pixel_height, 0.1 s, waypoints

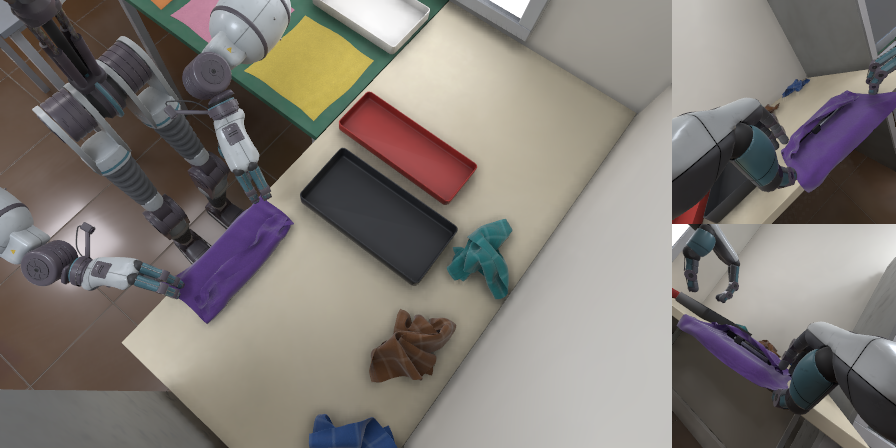R -373 1033 226, 72 67 -18, 65 -74 -17, 37, tips 22 29 153, 30 86 155, 6 87 154. L -189 961 442, 15 95 -27, -49 31 81, 45, tips 21 -25 153, 30 -91 154, 6 -91 155. Base. Camera 1047, 0 94 34, 100 0 0

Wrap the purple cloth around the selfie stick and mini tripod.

R167285015501500500491t500504500i500494500m500494500 L251186085500500500501t500500500i500500500m500500500 B500500500
